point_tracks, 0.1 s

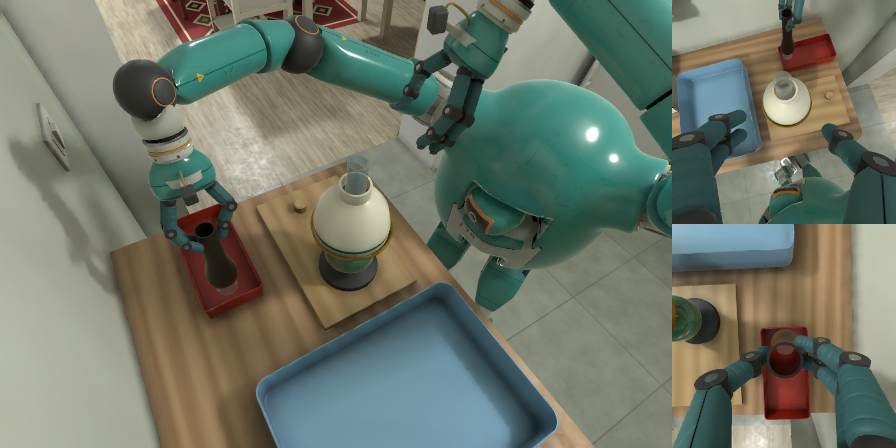R -206 19 620, 13 79 60, -86 38 -32, 25, tips 0 -22 146, 12 19 146, -12 21 147. L 117 -148 547, -50 66 57, -23 -73 64, 83, tips 0 51 146, 12 -49 147, -12 -50 147. Base. Camera 721, 3 -59 -81
0: (179.2, 169.9, 0.548)
1: (220.2, 229.5, 0.627)
2: (192.9, 240.6, 0.613)
3: (0.000, -0.022, 0.146)
4: (0.012, 0.019, 0.146)
5: (-0.012, 0.021, 0.147)
10: (477.1, 40.5, 0.479)
11: (404.7, 99.5, 0.581)
12: (431.8, 140.5, 0.514)
13: (0.000, 0.051, 0.146)
14: (0.012, -0.049, 0.147)
15: (-0.012, -0.050, 0.147)
base: (0.000, 0.000, 0.000)

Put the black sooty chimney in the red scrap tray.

0: (184.5, 181.7, 0.568)
1: (219.2, 239.6, 0.645)
2: (201.7, 246.8, 0.636)
3: (0.000, -0.014, 0.143)
4: (0.012, 0.014, 0.145)
5: (-0.012, 0.014, 0.144)
10: (477.2, 40.8, 0.479)
11: (404.7, 99.6, 0.581)
12: (431.9, 140.9, 0.514)
13: (0.000, 0.051, 0.145)
15: (-0.012, -0.051, 0.147)
